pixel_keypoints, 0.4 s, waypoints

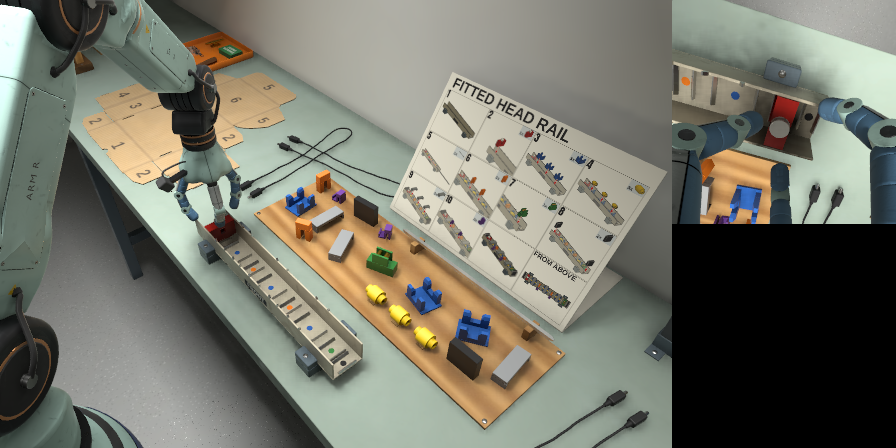R -229 -22 1031, 5 79 61, -42 -54 73, 59, tips 0 -28 146, 38 18 149, -39 18 149. Base. Camera 752, -2 -74 -67

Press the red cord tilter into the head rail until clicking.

R378395503377491506391465496t500500500i486496498m514497498 B500500500
